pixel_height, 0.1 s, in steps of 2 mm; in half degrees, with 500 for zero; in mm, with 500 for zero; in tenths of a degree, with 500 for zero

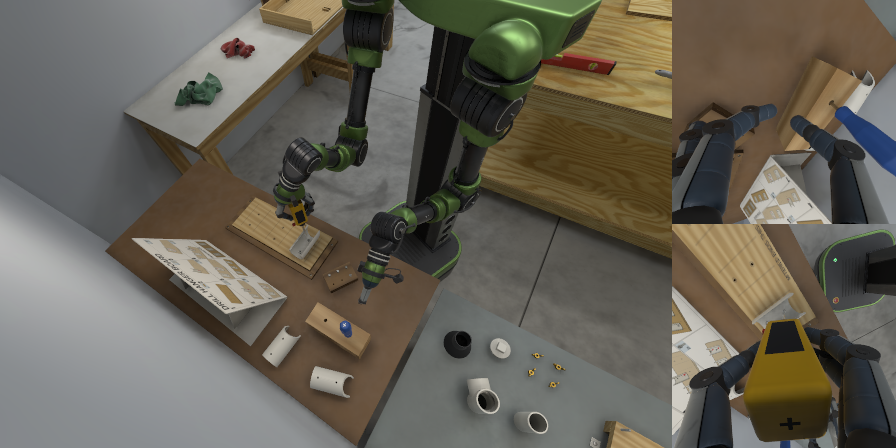R -217 844 545, 0 100 0, 89 0 46, 35, tips 0 -25 144, 12 27 146, -12 27 146. L -26 938 302, -30 91 -29, -22 -36 -91, 51, tips 0 16 146, 12 -16 147, -12 -89 139. Base. Camera 1907, -10 86 51, 99 11 0

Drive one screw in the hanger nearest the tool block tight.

R297213532500500500485t500531486i500471489m500470488 L362295485500500500501t500501500i500500500m500500500 B500500500
